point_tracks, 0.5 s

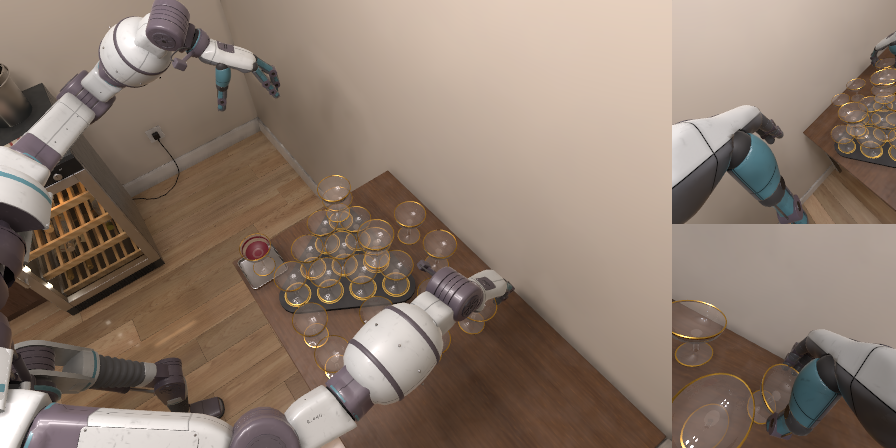R 346 196 1079, 11 57 81, 87 -45 19, 78, tips 21 9 153, 30 108 155, 6 107 154. L -227 -327 1143, 11 57 81, -95 30 -8, 119, tips 21 13 152, 30 -130 154, 6 -130 154. Camera 1123, -11 -57 -81
0: (484.2, 280.5, 0.981)
1: (459.8, 313.0, 1.069)
2: (492.3, 293.6, 1.088)
3: (0.021, 0.009, 0.153)
4: (0.030, 0.108, 0.155)
5: (0.006, 0.107, 0.154)
10: (233.8, 56.1, 1.046)
11: (221.2, 104.1, 1.138)
12: (273.1, 89.6, 1.149)
13: (0.021, 0.013, 0.152)
14: (0.030, -0.130, 0.154)
15: (0.006, -0.130, 0.154)

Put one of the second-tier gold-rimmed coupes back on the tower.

0: (486.0, 274.9, 0.960)
1: (463.6, 307.0, 1.050)
2: (491.5, 290.4, 1.066)
3: (0.022, 0.021, 0.153)
4: (0.030, 0.098, 0.155)
5: (0.006, 0.102, 0.154)
